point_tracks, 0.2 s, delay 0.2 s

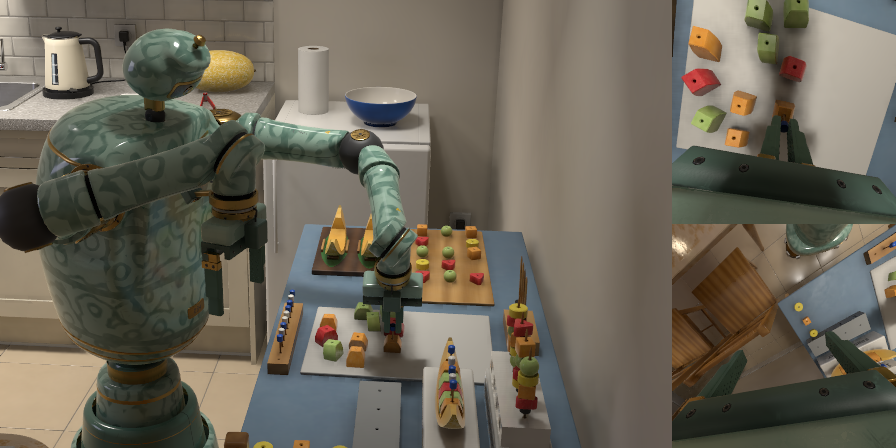R -145 97 1365, -1 93 36, 41 -33 85, 110. L 111 198 1818, 4 79 61, 99 3 -10, 11. Base. Camera 1721, 1 -93 -37
0: (233.4, 212.4, 1.322)
1: (213.3, 307.1, 1.310)
2: (257.4, 272.3, 1.421)
10: (392.0, 278.1, 1.744)
11: (399.8, 324.8, 1.816)
12: (384.0, 324.1, 1.819)
base: (0.000, 0.000, 0.000)

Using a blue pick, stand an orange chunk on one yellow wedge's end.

0: (233.6, 212.3, 1.322)
1: (213.4, 307.0, 1.310)
2: (257.6, 272.2, 1.421)
10: (392.0, 269.7, 1.743)
11: (399.1, 316.7, 1.815)
12: (384.7, 316.0, 1.818)
